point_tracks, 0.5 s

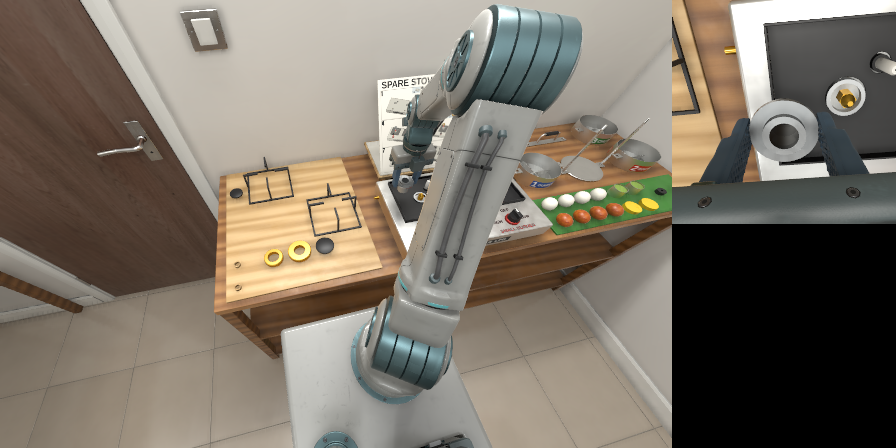R 208 -130 791, 0 58 81, 98 -18 13, 52. Base. Head -14 54. Camera 727, 0 -58 -81
0: (413.5, 147.2, 0.694)
1: (392.6, 181.6, 0.787)
2: (415.0, 177.9, 0.796)
base: (0.000, 0.000, 0.000)
head: (-0.237, 0.948)

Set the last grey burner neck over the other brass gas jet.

0: (436.5, 152.3, 0.719)
1: (415.2, 184.8, 0.813)
2: (433.7, 181.7, 0.820)
